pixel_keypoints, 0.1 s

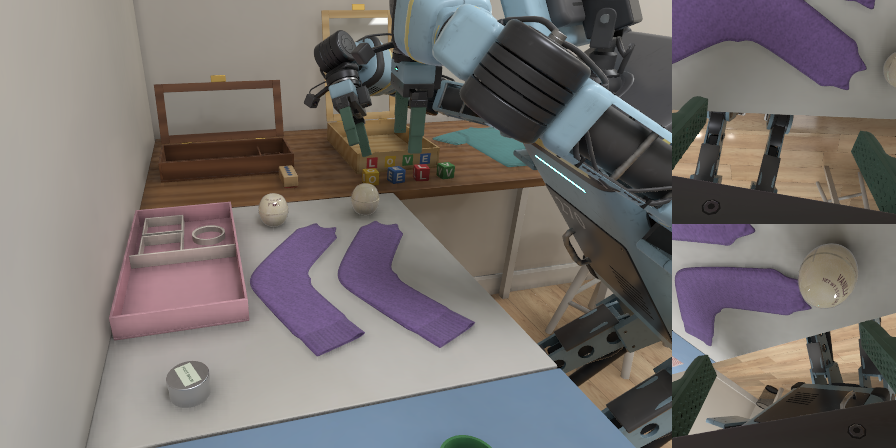R 49 -163 1030, 24 96 -12, 27 5 96, 110. L 119 -149 831, -1 90 44, -7 -44 90, 110. Base. Camera 452, 1 -90 -44

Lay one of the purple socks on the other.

R499311459503394471520400474 L575254500 B500500500
